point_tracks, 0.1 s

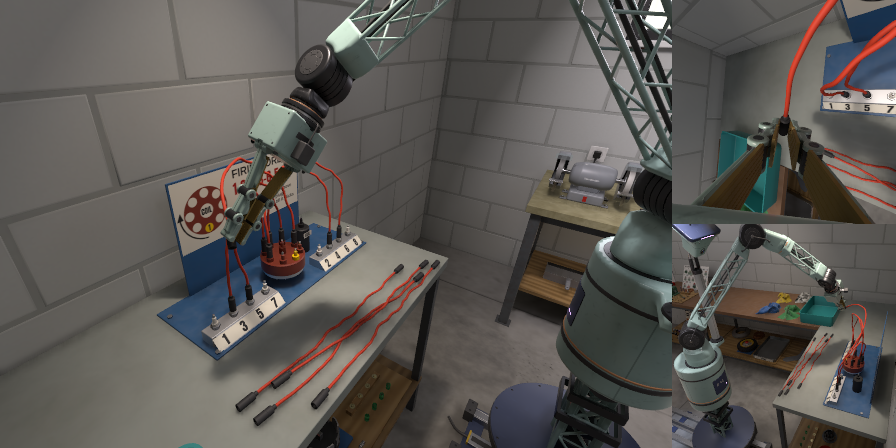R -190 11 682, -49 87 1, 48 26 84, 16. Base. Camera 661, 2 -88 -47
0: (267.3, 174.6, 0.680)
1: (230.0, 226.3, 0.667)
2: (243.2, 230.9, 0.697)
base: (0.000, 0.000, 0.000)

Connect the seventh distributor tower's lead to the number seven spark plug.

0: (269.2, 162.3, 0.688)
1: (229.9, 209.1, 0.694)
2: (236.6, 211.2, 0.712)
